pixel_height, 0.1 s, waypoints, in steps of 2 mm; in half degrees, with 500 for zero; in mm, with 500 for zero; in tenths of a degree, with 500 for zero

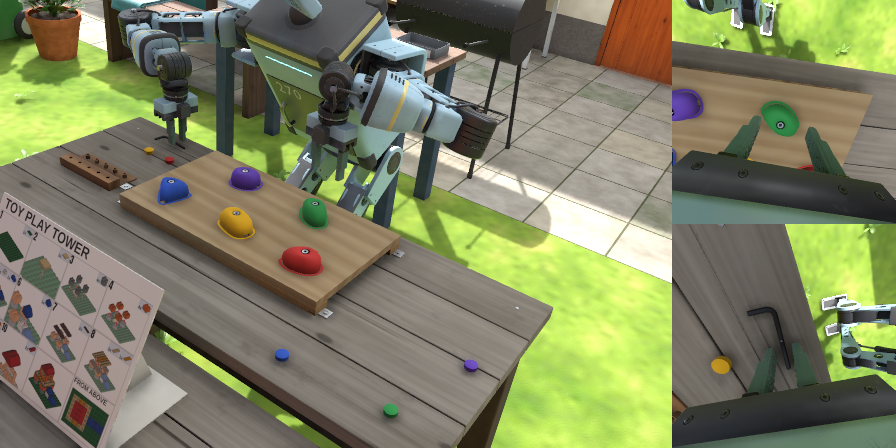R -361 862 1710, 0 100 0, 69 0 72, 24. L 51 729 1357, 0 100 0, 75 0 -66, 62. Base. Camera 1684, 5 54 84, 100 -9 0

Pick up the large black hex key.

R176140406500500500500 L327168477500501500500 B500500500
